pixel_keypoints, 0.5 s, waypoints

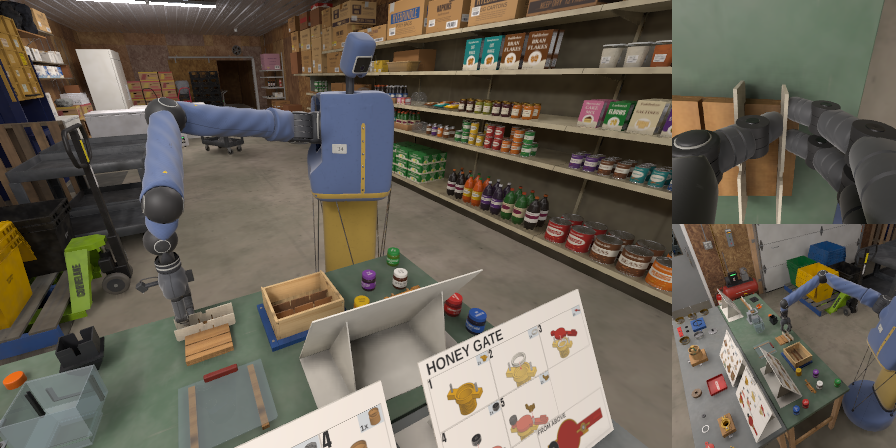R -442 272 898, -1 88 48, -42 -44 79, 0, tips 0 -10 175, 15 9 178, -15 9 177. Base. Camera 1485, -2 -90 -44

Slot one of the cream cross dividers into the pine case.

R338551458349606462347601459t500521489i500483493m500484493 B500500500
